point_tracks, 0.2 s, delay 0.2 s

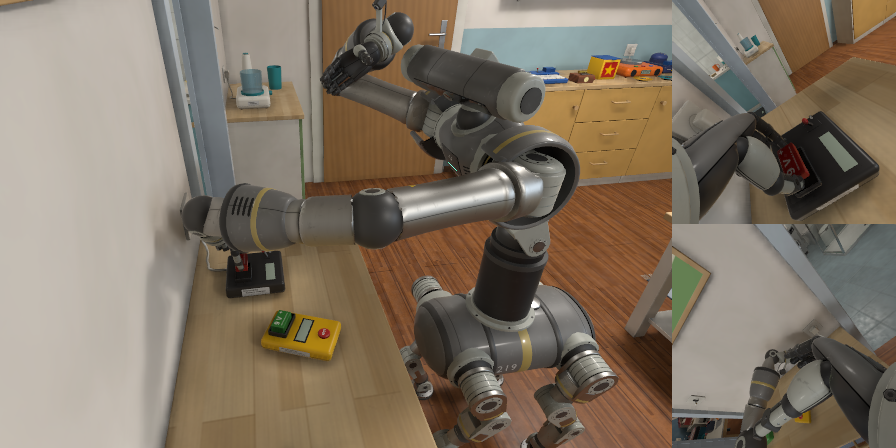R 21 -306 827, -15 63 -76, -88 26 39, 81, tips 13 -10 103, 18 89 104, 3 90 105, -11 90 102, -24 88 86. L -211 75 918, 19 81 55, 20 52 -83, 27, tips 12 -11 105, 12 -63 105, 6 -38 53, -8 -36 47, -19 -35 43. Camera 633, 0 -85 -53
0: (352.2, 50.6, 0.918)
1: (368.3, 59.1, 0.807)
2: (323.4, 79.7, 0.846)
3: (0.013, -0.010, 0.103)
4: (0.018, 0.089, 0.104)
5: (0.003, 0.090, 0.105)
6: (-0.011, 0.090, 0.102)
7: (-0.024, 0.088, 0.086)
10: (221.5, 212.1, 0.852)
11: (239.8, 263.3, 0.898)
12: (239.7, 250.8, 0.937)
13: (0.012, -0.011, 0.105)
14: (0.012, -0.063, 0.105)
15: (0.006, -0.038, 0.053)
16: (-0.008, -0.036, 0.047)
17: (-0.019, -0.035, 0.043)

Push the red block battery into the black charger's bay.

0: (352.1, 50.7, 0.918)
1: (368.3, 59.2, 0.807)
2: (323.3, 79.8, 0.846)
10: (222.4, 217.5, 0.858)
11: (240.4, 265.9, 0.911)
12: (240.4, 257.5, 0.937)
13: (0.013, -0.027, 0.103)
14: (0.015, -0.048, 0.102)
16: (-0.008, -0.035, 0.048)
17: (-0.018, -0.035, 0.043)
